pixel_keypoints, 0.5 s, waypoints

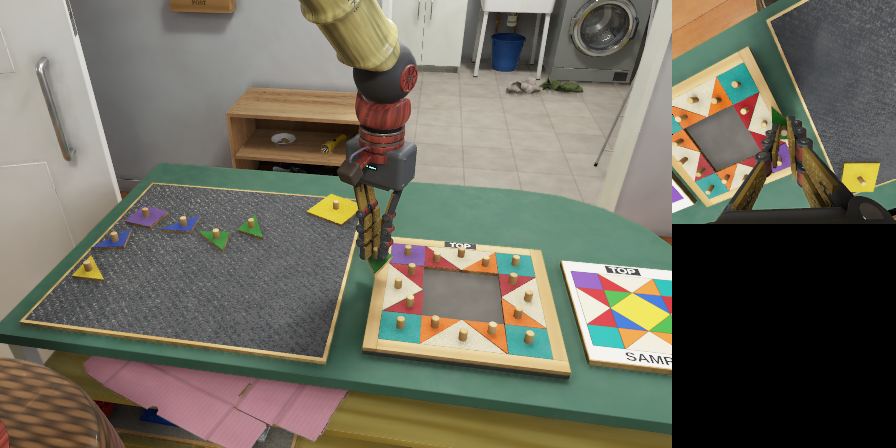R 64 34 846, 0 83 55, -84 -30 45, 10. Camera 1430, -1 -84 -55

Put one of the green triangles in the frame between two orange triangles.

R625463446618573444613558454
